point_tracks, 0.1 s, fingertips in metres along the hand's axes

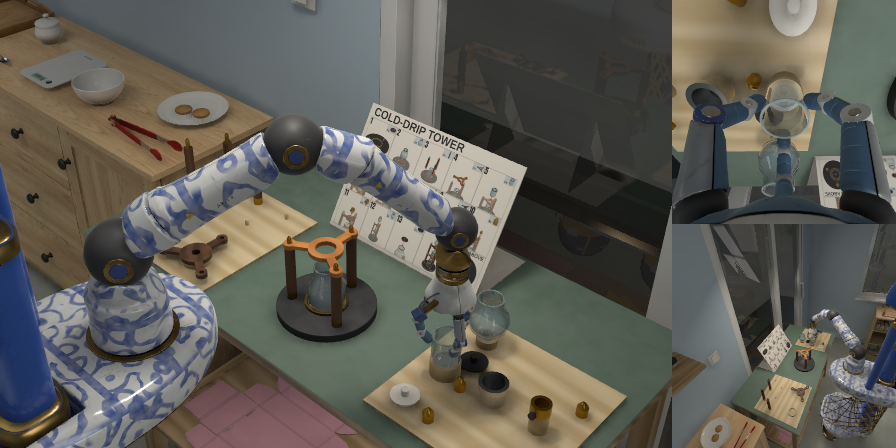R 206 213 1722, 1 82 58, -28 -55 78, 50, tips 0 -31 146, 29 16 146, -30 17 146. Base. Camera 1256, -1 -82 -57
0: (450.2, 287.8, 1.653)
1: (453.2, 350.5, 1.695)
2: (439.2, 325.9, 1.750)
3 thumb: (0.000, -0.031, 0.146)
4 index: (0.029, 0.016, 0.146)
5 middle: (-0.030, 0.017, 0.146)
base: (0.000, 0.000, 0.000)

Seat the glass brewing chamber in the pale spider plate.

0: (450.4, 286.1, 1.651)
1: (451.8, 346.1, 1.699)
2: (440.9, 327.1, 1.742)
3 thumb: (0.000, -0.011, 0.138)
4 index: (0.002, 0.001, 0.133)
5 middle: (-0.002, 0.001, 0.134)
